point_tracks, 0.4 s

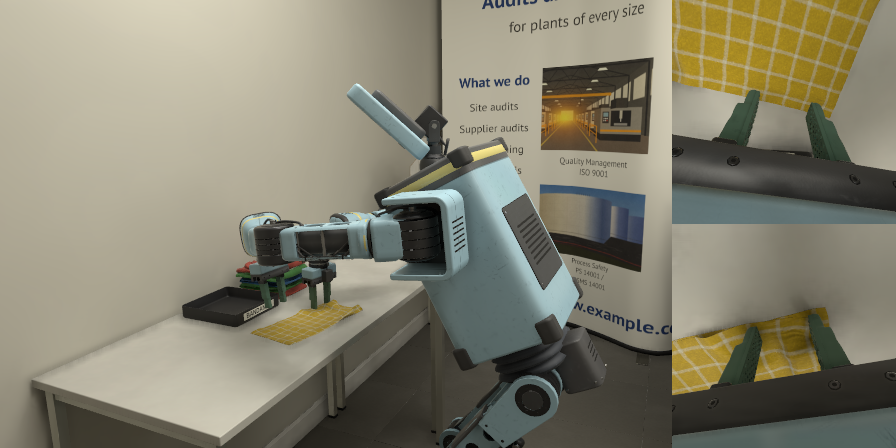R -49 250 1861, 4 98 19, 66 -17 73, 50. L -175 222 1693, 17 98 11, -62 20 -76, 50. Base. Camera 616, -4 -98 -19
0: (317.9, 265.1, 1.839)
1: (312.0, 304.6, 1.836)
2: (327.0, 298.7, 1.887)
10: (266.9, 259.5, 1.680)
11: (266.0, 303.5, 1.667)
12: (282.9, 296.3, 1.720)
base: (0.000, 0.000, 0.000)

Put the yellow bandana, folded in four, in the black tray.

0: (317.1, 259.1, 1.832)
1: (311.3, 298.7, 1.830)
2: (326.4, 292.9, 1.881)
10: (266.9, 259.4, 1.680)
11: (266.0, 303.4, 1.667)
12: (282.9, 296.2, 1.720)
